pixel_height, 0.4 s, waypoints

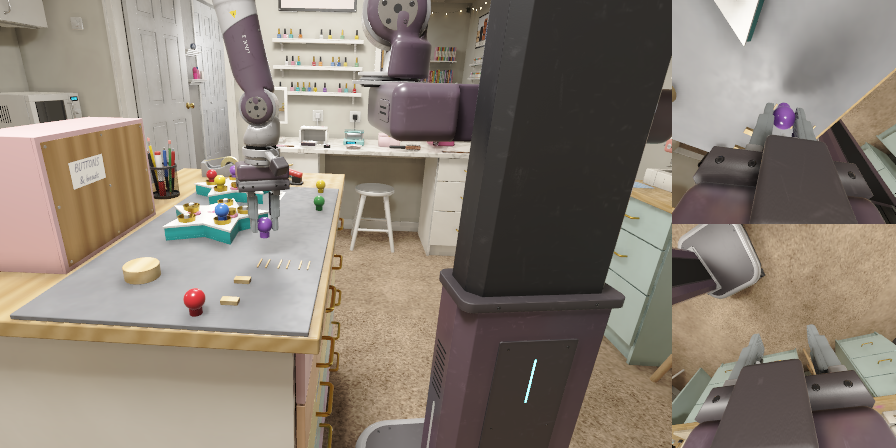R 511 170 1048, 0 100 0, 13 0 99, 63. L -136 270 724, 0 100 -1, 94 0 33, 29. Base. Camera 348, 1 35 94, 100 -2 0

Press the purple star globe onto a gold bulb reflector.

R523152178500500500500 L249196098501519500486 B500500500
